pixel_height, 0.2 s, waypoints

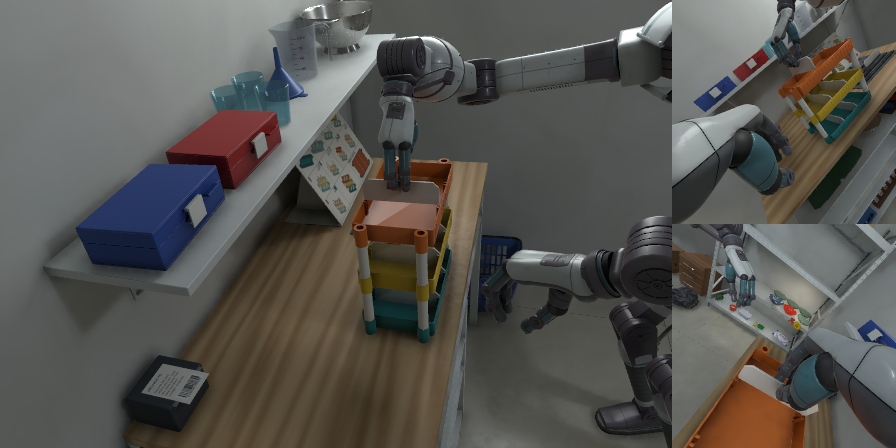R 75 533 936, -4 100 -6, -31 -7 -95, 0, tips 21 49 153, 33 68 154, 8 68 154. L 221 611 601, -23 97 11, 76 25 -61, 20, tips 22 -38 153, 34 -78 154, 9 -78 154. Base. Camera 883, -6 55 83, 99 12 0

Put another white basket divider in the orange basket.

R400181347501501499500t501516495i498490496m500492497 L516315272500500500501t500500500i500500500m500500500 B500500500
